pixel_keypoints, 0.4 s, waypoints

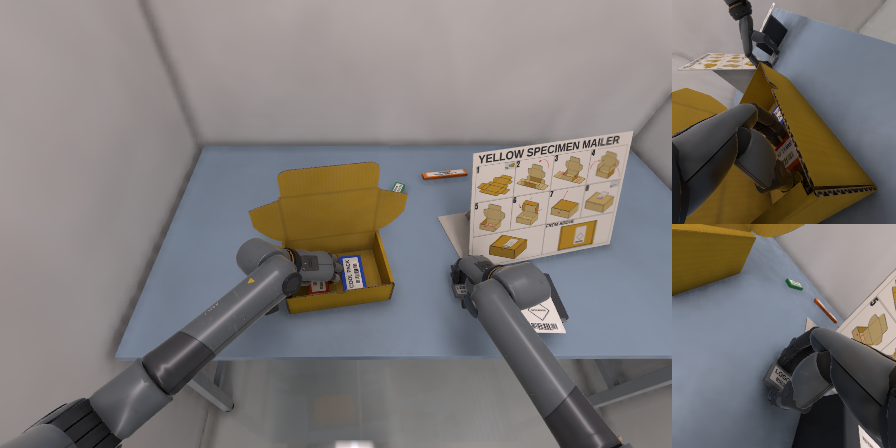R 310 155 779, 8 63 77, -13 -76 64, 37, tips 17 20 123, 26 74 125, 6 72 125, -15 73 121. L -41 136 789, -2 35 94, -99 15 -7, 49, tips 17 -10 124, 26 -75 125, 6 -77 125, -15 -73 121. Base. Head 0 50. Camera 1493, 0 -64 -77

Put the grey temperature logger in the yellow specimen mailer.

R638555502629604509623584493t500503500i500493500m500495500r500492500 L479538421463563432498554434t500504500i501490500m500492500r499488500 B500500500
